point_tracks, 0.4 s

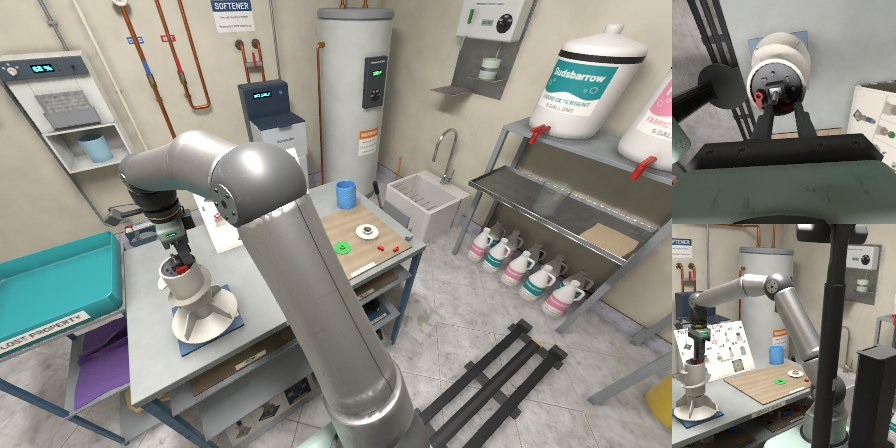R -367 73 655, 0 77 64, -51 -55 66, 29. Base. Camera 736, 0 -76 -65
0: (165.3, 214.3, 0.578)
1: (186.8, 259.4, 0.639)
2: (184.0, 246.8, 0.671)
base: (0.000, 0.000, 0.000)

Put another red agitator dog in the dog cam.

0: (181.6, 189.8, 0.562)
1: (202.4, 238.2, 0.624)
2: (197.8, 226.5, 0.655)
